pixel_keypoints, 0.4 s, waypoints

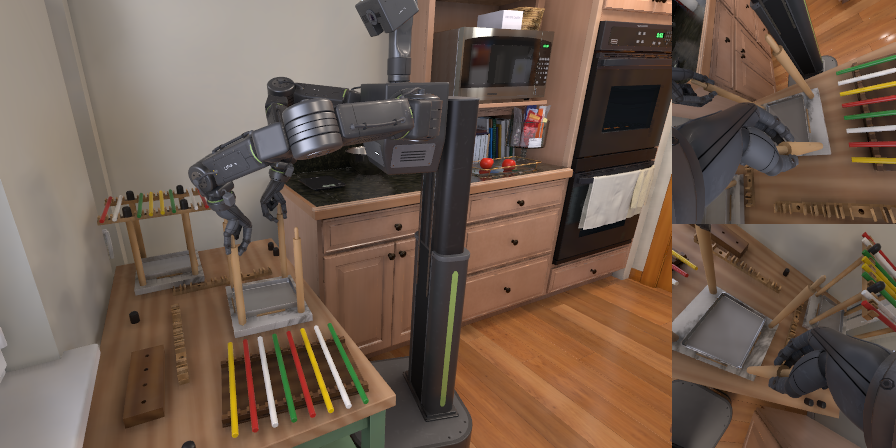R -172 -21 1154, 36 86 36, -92 39 1, 15, tips 14 25 105, 20 52 104, 5 54 105, -9 35 47, -18 35 43. L -249 65 929, -20 97 9, -61 -5 -79, 15, tips 12 -24 104, 20 -51 106, 5 -53 105, -9 -36 47, -18 -35 43. Base. Camera 614, -2 -94 -35

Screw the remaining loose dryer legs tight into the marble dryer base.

R432432529445488496441489509t500517495i499495498m500492497r500500500l500500500 L409473459394536514402541483t502489497i499504498m500505498r500500500l501501501 B500500500
